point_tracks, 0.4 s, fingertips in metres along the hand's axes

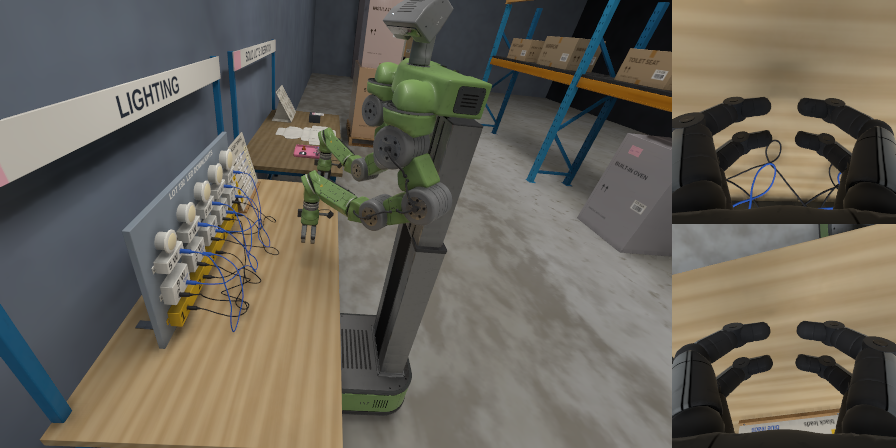R -68 -204 1646, -10 84 53, -17 51 -84, 22, tips 18 -19 131, 18 19 131, -18 19 131, -18 -20 131. L -113 60 1289, -11 84 54, 0 54 -84, 22, tips 19 19 130, 18 -19 131, -18 -19 131, -18 19 130. Base. Camera 1636, 10 -84 -54
0: (323.9, 162.3, 1.582)
1: (322.8, 182.3, 1.663)
2: (321.2, 185.6, 1.628)
3 thumb: (0.018, -0.019, 0.131)
4 index: (0.018, 0.019, 0.131)
5 middle: (-0.018, 0.019, 0.131)
6 ring: (-0.018, -0.020, 0.131)
10: (309.3, 212.7, 1.225)
11: (307.0, 240.8, 1.271)
12: (307.7, 234.8, 1.307)
13 thumb: (0.019, 0.019, 0.130)
14 index: (0.018, -0.019, 0.131)
15 middle: (-0.018, -0.019, 0.131)
16 ring: (-0.018, 0.019, 0.130)
base: (0.000, 0.000, 0.000)

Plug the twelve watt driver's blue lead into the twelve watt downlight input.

done
